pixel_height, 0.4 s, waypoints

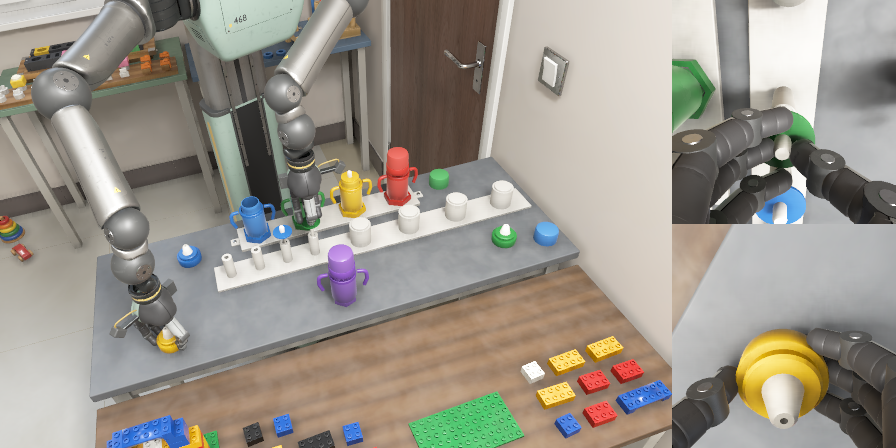R -429 912 653, -1 100 0, -84 0 54, 51, tips 0 -36 144, 23 23 145, 0 33 146, -23 25 146. L -122 802 896, 0 100 0, 26 0 -97, 8, tips 0 12 144, 23 -4 145, 0 -13 147, -23 0 144. Base. Camera 933, -5 68 73, 100 7 0

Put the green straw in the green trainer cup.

R168336022500500500485t500546479i500477492m500465489r500474491 L303177233500499500492t500495498i500500500m500507498r500500500 B500500500
